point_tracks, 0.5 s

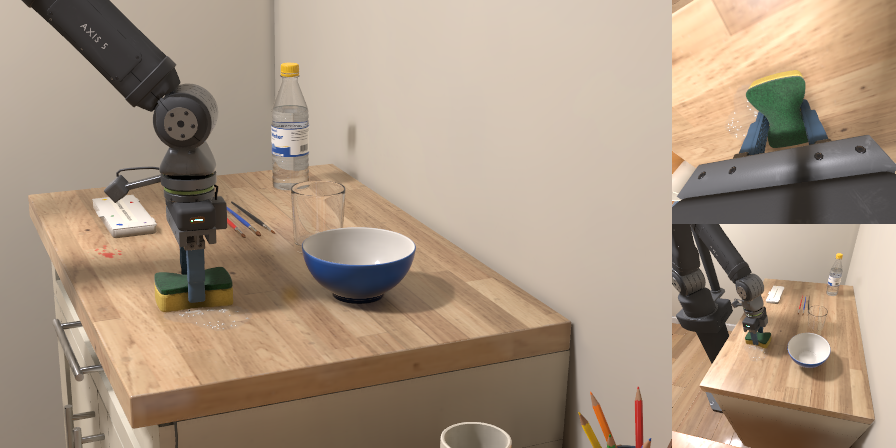R -186 79 1454, 0 95 32, -28 -30 91, 45. Camera 559, 1 -95 -32
0: (188.4, 195.5, 1.416)
1: (196.2, 292.9, 1.425)
2: (187.9, 275.3, 1.484)

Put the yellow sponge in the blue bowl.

0: (188.3, 197.2, 1.417)
1: (196.0, 294.2, 1.426)
2: (188.0, 277.0, 1.484)
